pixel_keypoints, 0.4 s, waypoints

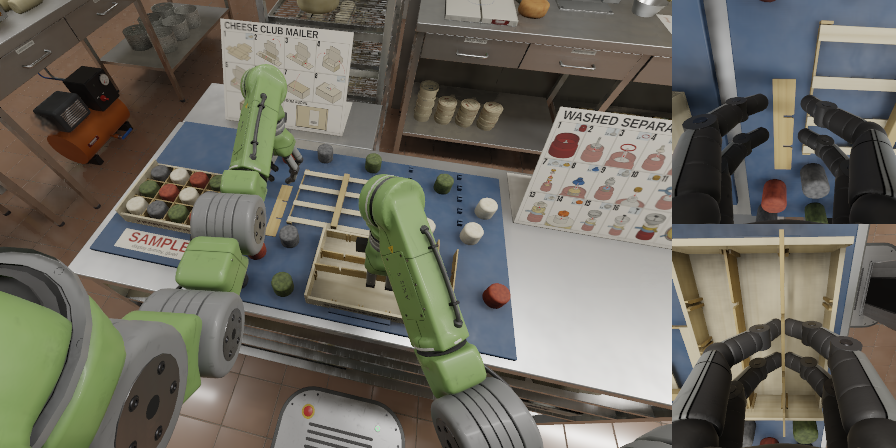R 96 110 660, 6 56 83, -20 82 -54, 0, tips 18 -7 146, 18 6 146, -18 5 146, -18 -7 146. L -147 -136 836, 0 56 83, 98 16 -10, 29, tips 18 23 147, 18 -23 146, -18 -23 147, -18 23 146. Base. Head 12 56. Camera 708, 0 -56 -83

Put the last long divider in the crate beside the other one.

R547537512542569513540586508t500523486i500466476m500466476r500529483 L438371500455425500435421501t500500500i500500500m500500500r500501500 B500500500 E501500
